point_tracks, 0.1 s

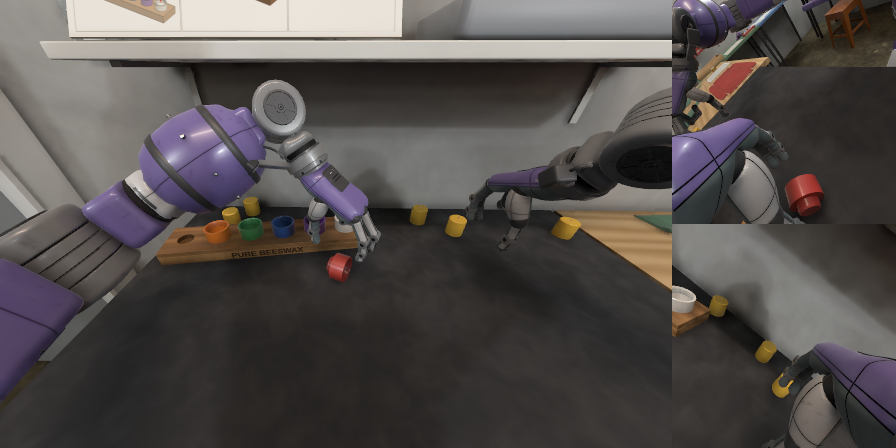R 275 7 406, 0 77 64, -8 -64 77, 65, tips 15 6 124, 24 87 125, 6 86 125, -10 41 66. L 4 37 393, -3 77 63, -92 -27 29, 71, tips 15 -4 124, 23 -90 125, 6 -90 125, -10 -41 66. Base. Head 0 35. Camera 334, 0 -82 -57
0: (522.7, 164.7, 0.329)
1: (502.2, 243.2, 0.373)
2: (473.9, 212.4, 0.438)
3: (0.015, 0.006, 0.124)
4: (0.024, 0.087, 0.125)
5: (0.006, 0.086, 0.125)
6: (-0.010, 0.041, 0.066)
10: (340.0, 183.3, 0.317)
11: (314.1, 236.5, 0.406)
12: (361.9, 251.9, 0.380)
13: (0.015, -0.004, 0.124)
14: (0.023, -0.090, 0.125)
15: (0.006, -0.090, 0.125)
16: (-0.010, -0.041, 0.066)
base: (0.000, 0.000, 0.000)
head: (0.001, 0.612)

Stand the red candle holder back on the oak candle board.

0: (522.7, 164.7, 0.329)
1: (502.2, 243.2, 0.373)
2: (474.0, 212.4, 0.438)
3: (0.015, 0.007, 0.124)
4: (0.024, 0.086, 0.125)
10: (342.2, 185.8, 0.310)
11: (314.4, 238.7, 0.399)
12: (364.8, 249.7, 0.383)
13: (0.015, -0.003, 0.124)
